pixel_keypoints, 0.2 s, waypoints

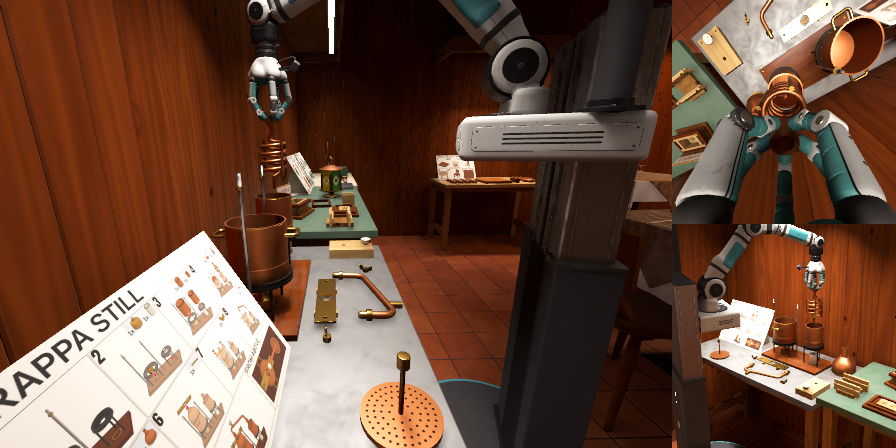R -188 -309 874, 2 96 26, -99 4 -9, 26, tips 0 -21 145, 20 -6 146, 12 18 145, -11 17 145, -19 -6 146. Base. Camera 425, -2 -96 -26

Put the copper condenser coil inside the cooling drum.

R429272502438340501426340502t500525484i465511473m482470475r519471475l532514474 B500500500
